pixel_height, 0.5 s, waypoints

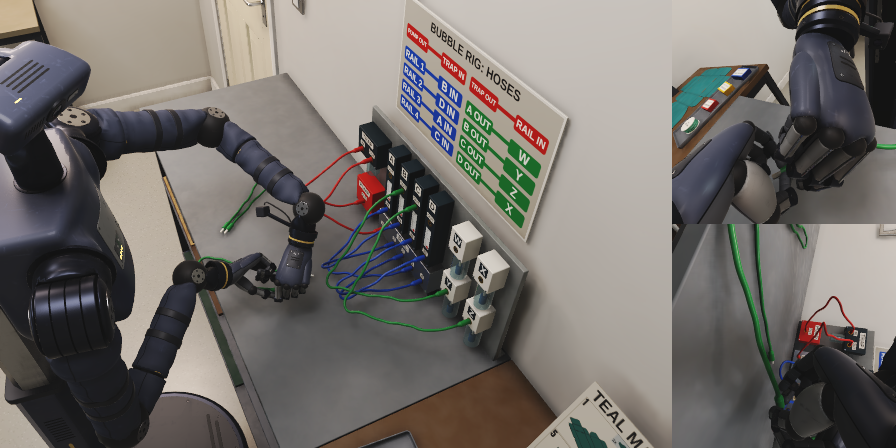R -145 1091 873, 78 61 -15, 18 0 98, 11, tips 15 28 124, 15 65 125, 7 43 70, -10 41 64, -21 39 58. L -124 1103 864, -15 99 3, 19 0 98, 0, tips 19 -35 106, 19 -55 108, 7 -45 63, -10 -43 56, -22 -42 51. Base. Camera 1157, 0 71 71, 100 0 0

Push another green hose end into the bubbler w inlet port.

R267283083500500500499t500499500i500500500m500500503r500499502l500500501 L282293054t502485492i503514491m500500500r500500500l500500500
